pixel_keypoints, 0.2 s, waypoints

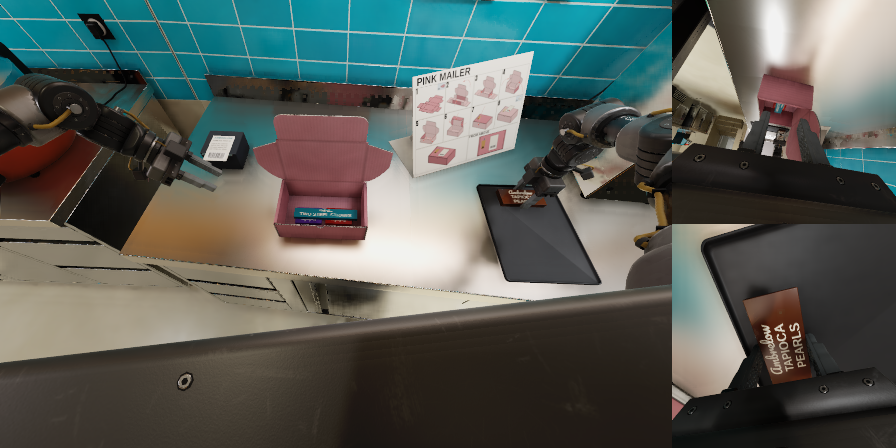R 591 -86 784, 0 50 86, -3 86 -50, 58. L -307 -112 616, 71 38 60, 4 -86 50, 39. Base. Camera 654, 0 -50 -86

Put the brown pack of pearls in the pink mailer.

R711419500680446497687471504 L323393500
